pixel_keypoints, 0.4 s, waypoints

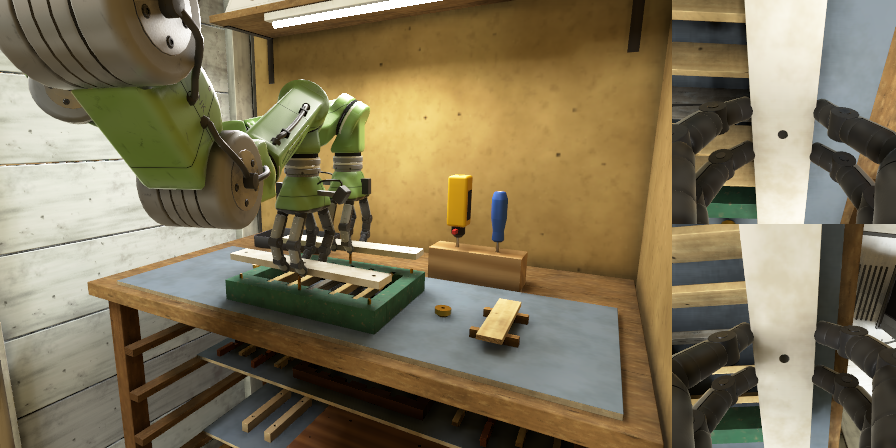R -55 65 754, 0 98 20, -54 17 -82, 38, tips 18 -27 146, 18 27 146, -18 27 146, -18 -27 146. L 26 38 915, 1 98 20, 49 -18 85, 38, tips 18 26 146, 18 -28 146, -18 -28 146, -18 26 146. Base. Camera 310, -1 -98 -20

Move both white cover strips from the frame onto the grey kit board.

R515450465525553453505561480t500517495i500475492m500475492r500525492 L483432523486513518481519528t500482494i500525491m500525491r500476492 B499500500
